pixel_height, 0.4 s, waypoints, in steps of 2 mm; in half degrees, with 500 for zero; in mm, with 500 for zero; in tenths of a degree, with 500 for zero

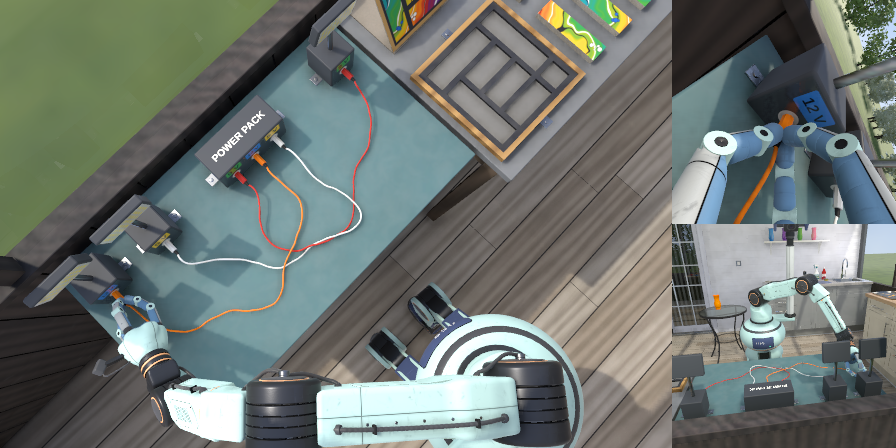R -445 1050 -19, -61 39 69, 52 -46 72, 2, tips 0 -9 145, 5 4 144, -9 6 146. Base. Camera 1914, 0 99 14, 100 0 0

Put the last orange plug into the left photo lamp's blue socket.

R123304432500500501498t500504499i498499499m506495497 B500500500
